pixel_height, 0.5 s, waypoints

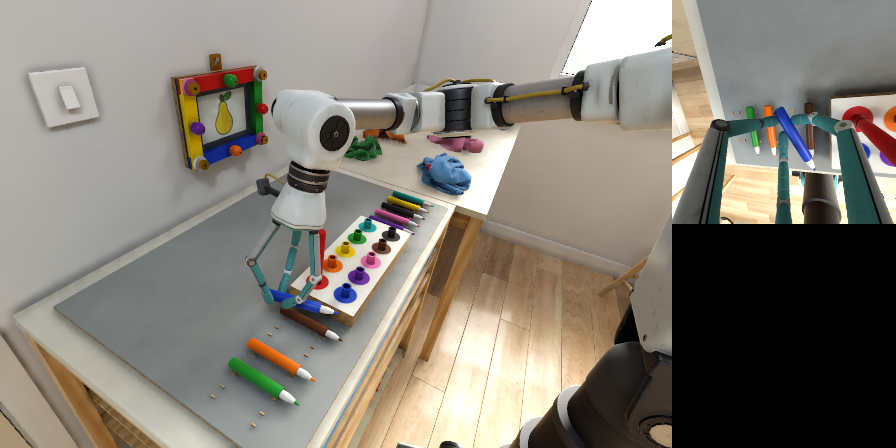R -56 437 419, -17 97 -18, 89 23 39, 20, tips 0 -16 199, 16 9 200, -13 7 199. Base. Camera 529, 5 56 83, 100 -9 0

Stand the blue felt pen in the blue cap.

R298260154461456543485t500502500i494497498m503500499
